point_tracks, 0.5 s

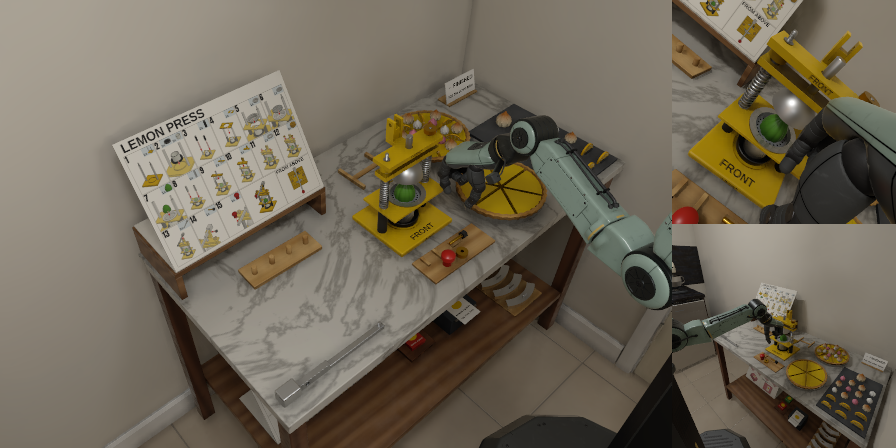R 277 -67 1394, 0 68 73, -69 -53 49, 23, tips 19 26 149, 20 86 150, 8 52 90, -13 48 80. Base. Camera 1116, -1 -70 -71
0: (465.9, 152.7, 1.307)
1: (465.2, 198.4, 1.384)
2: (449.9, 188.7, 1.405)
3: (0.019, 0.026, 0.149)
4: (0.020, 0.086, 0.150)
5: (0.008, 0.052, 0.090)
6: (-0.013, 0.048, 0.080)
base: (0.000, 0.000, 0.000)

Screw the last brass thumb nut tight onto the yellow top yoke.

0: (470.2, 195.0, 1.351)
1: (471.8, 236.2, 1.428)
2: (454.0, 229.8, 1.443)
4: (0.020, 0.085, 0.150)
6: (-0.013, 0.048, 0.079)
